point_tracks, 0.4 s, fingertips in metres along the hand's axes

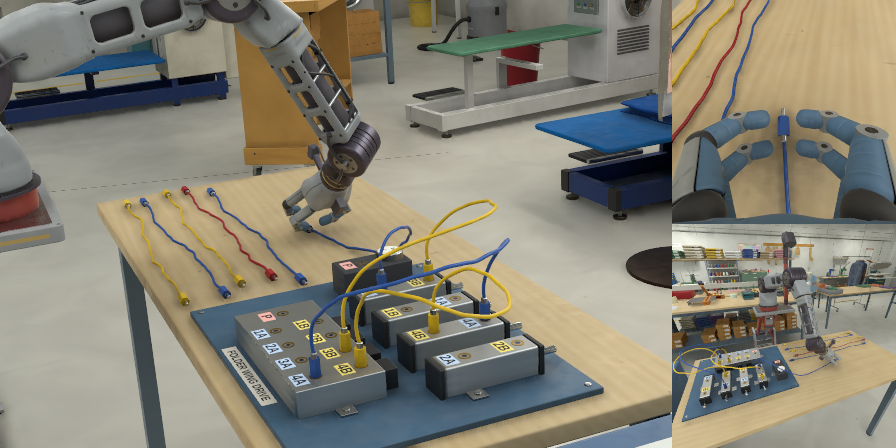R -53 -12 2091, -34 48 81, 84 -22 49, 25, tips 18 -21 131, 18 20 130, -18 20 131, -18 -20 130. Base. Camera 661, -7 -95 -31
0: (328.3, 185.9, 1.994)
1: (297.8, 219.6, 2.079)
2: (317.5, 214.6, 2.102)
3 thumb: (0.018, -0.021, 0.131)
4 index: (0.018, 0.020, 0.130)
5 middle: (-0.018, 0.020, 0.131)
6 ring: (-0.018, -0.020, 0.130)
base: (0.000, 0.000, 0.000)

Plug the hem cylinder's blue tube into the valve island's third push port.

0: (328.8, 193.2, 1.999)
1: (301.0, 225.9, 2.088)
2: (315.5, 222.1, 2.104)
3 thumb: (0.018, -0.016, 0.131)
4 index: (0.018, 0.012, 0.130)
5 middle: (-0.018, 0.013, 0.131)
6 ring: (-0.018, -0.012, 0.130)
